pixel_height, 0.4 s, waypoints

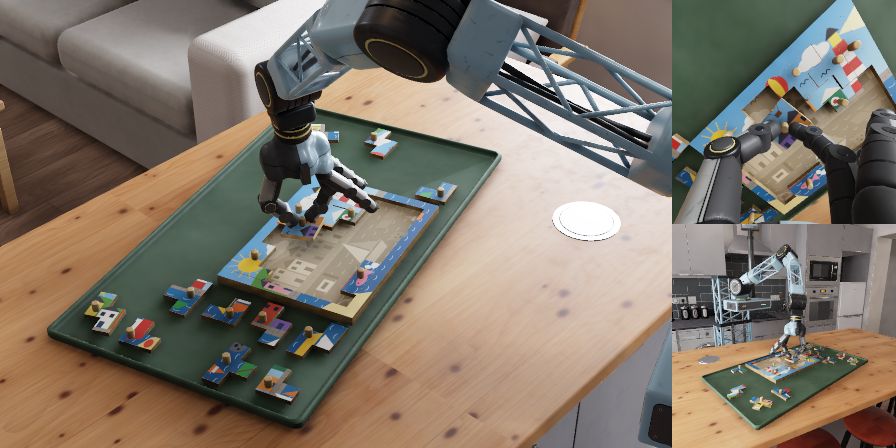R -87 1084 1546, 2 99 15, 95 -7 30, 9, tips 0 -17 176, 30 116 164, 0 16 178, -30 116 165. Base. Camera 1160, -1 58 81, 100 3 0

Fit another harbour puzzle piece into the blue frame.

R306213065500519499496t500501499i500503497m500497499r500500500 B500500500
